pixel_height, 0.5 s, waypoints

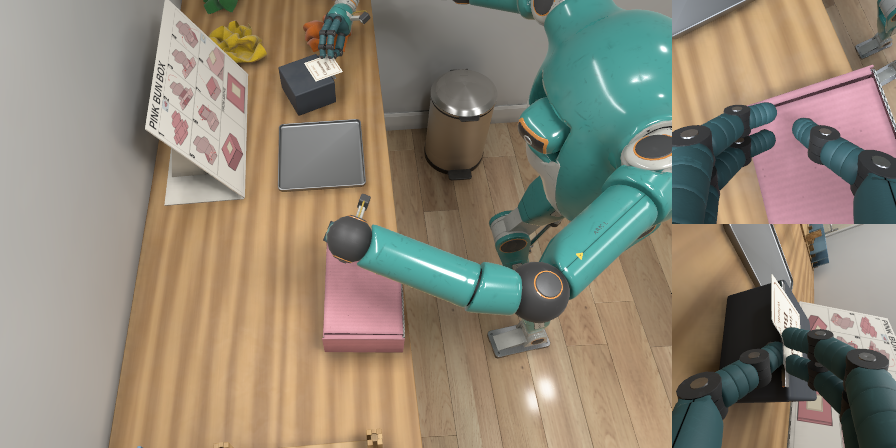R -75 1035 1193, -30 24 -92, -30 -94 -15, 0, tips 0 -7 144, 12 6 146, -12 7 146. L -21 974 588, 0 86 51, 92 20 -34, 11, tips 0 15 145, 12 -14 147, -12 -14 147. Base. Camera 1115, -5 84 54, 100 5 0

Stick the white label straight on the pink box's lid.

R327053085522500511500t500511494i500492496m500490496 L351239141500500501501t500501500i500500500m500501500 B500500500
